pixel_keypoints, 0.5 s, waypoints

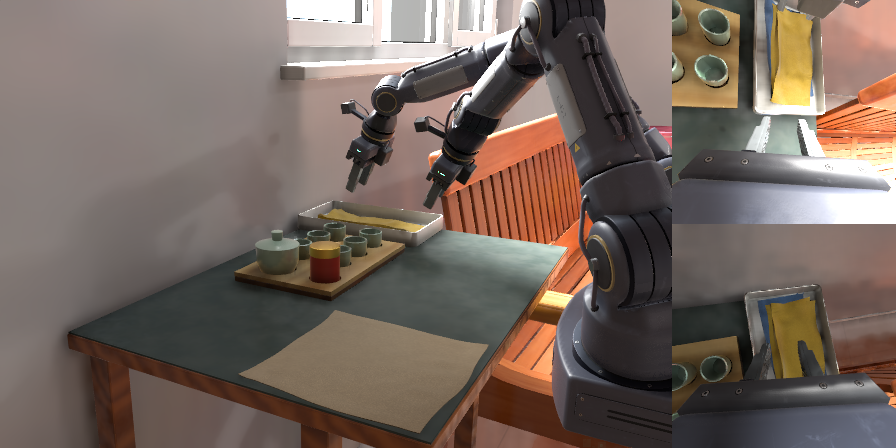R 48 -93 1452, -28 75 59, 56 -37 74, 39. L 204 -57 1342, -24 64 73, 53 -54 65, 38. Base. Camera 411, 0 -96 -27

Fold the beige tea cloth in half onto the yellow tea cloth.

R565363502537436499557428498 L633390474626444477608466479
